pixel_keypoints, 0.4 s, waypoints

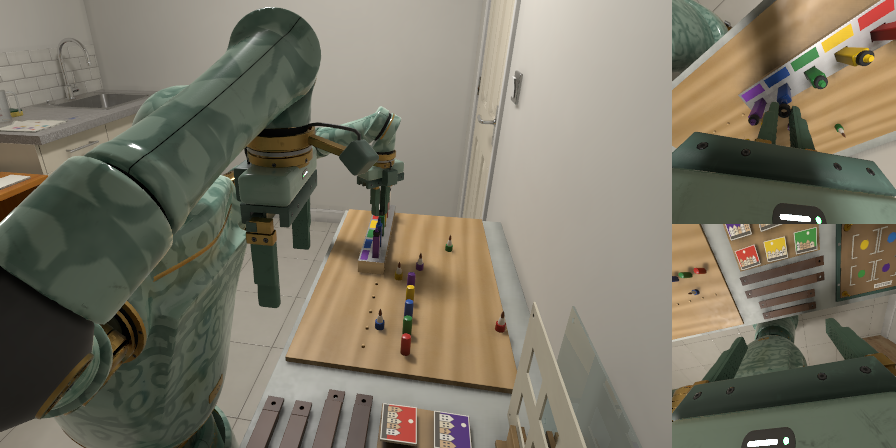R -54 44 483, 0 90 43, -19 43 -88, 110. L 110 -37 1098, 1 90 43, 83 -25 50, 16. Base. Camera 590, -1 -90 -43

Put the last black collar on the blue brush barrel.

R444402500 L544420507547485505538489509 B500500500
